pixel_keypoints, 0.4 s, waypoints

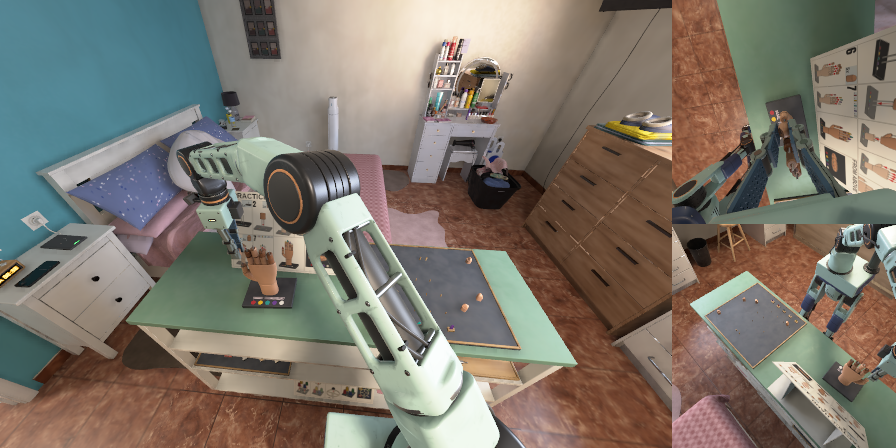R -293 77 677, 0 76 65, -1 -65 76, 17. Base. Camera 1543, 0 -76 -65

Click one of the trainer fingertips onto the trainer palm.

R392503533402551540405543520 B500500500
